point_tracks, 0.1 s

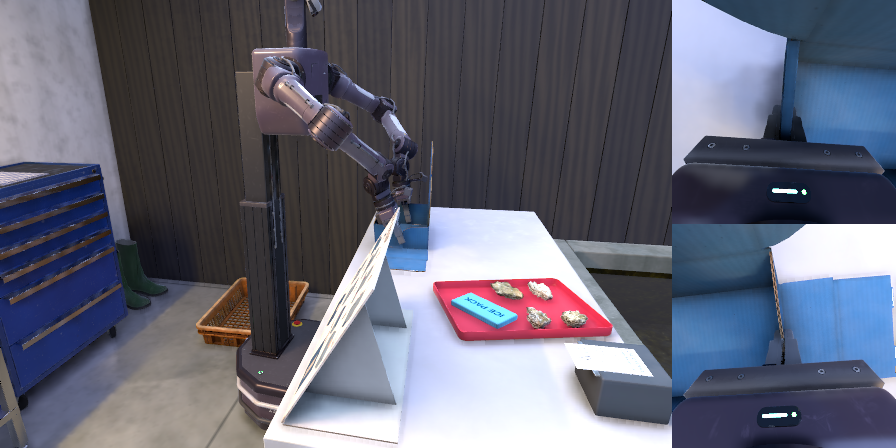R 218 51 1446, 43 88 20, -22 31 -92, 3. L 282 -22 1689, 23 94 26, -21 31 -93, 9. Base. Camera 1342, -2 -95 -31
0: (385.9, 206.3, 1.422)
1: (400.7, 237.2, 1.456)
2: (400.2, 239.5, 1.435)
10: (401.6, 187.9, 1.658)
11: (407.2, 218.5, 1.676)
12: (407.6, 216.3, 1.703)
base: (0.000, 0.000, 0.000)

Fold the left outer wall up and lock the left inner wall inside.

0: (386.0, 206.3, 1.422)
1: (400.8, 237.4, 1.455)
2: (400.3, 239.5, 1.436)
10: (401.3, 187.2, 1.657)
11: (407.0, 217.6, 1.678)
12: (407.4, 216.0, 1.697)
